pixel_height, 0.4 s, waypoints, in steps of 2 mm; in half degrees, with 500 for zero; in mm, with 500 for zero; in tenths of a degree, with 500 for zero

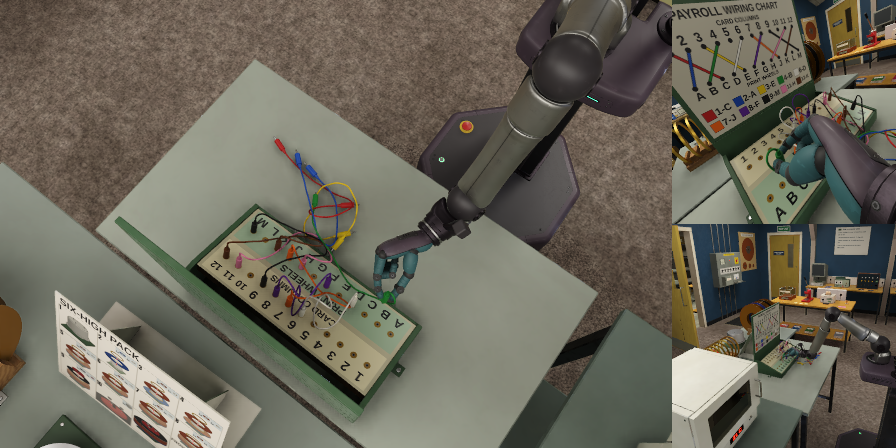R 93 1211 267, -22 49 -85, -97 -17 15, 1, tips 16 36 124, 16 60 125, 6 44 64, -10 42 57, -21 41 52. Base. Camera 2192, -1 95 32, 100 1 0

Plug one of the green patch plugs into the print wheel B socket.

R383311461500500500499t500508497i501490497m500500500r500500500l500501499 B500500500
